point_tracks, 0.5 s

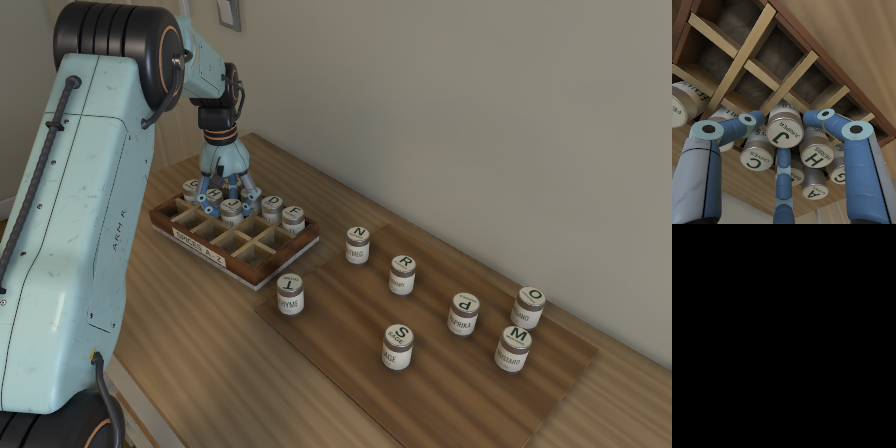R -209 -39 1010, -1 78 63, -89 -29 35, 50, tips 0 -33 146, 29 17 146, -29 16 146. Base. Camera 678, 1 -78 -62
0: (222.5, 151.1, 0.935)
1: (244.8, 208.4, 0.998)
2: (215.9, 198.5, 1.022)
3: (0.000, -0.033, 0.146)
4: (0.029, 0.017, 0.146)
5: (-0.029, 0.016, 0.146)
base: (0.000, 0.000, 0.000)

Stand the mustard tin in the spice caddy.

0: (236.5, 138.7, 0.893)
1: (259.0, 199.3, 0.956)
2: (228.2, 189.1, 0.981)
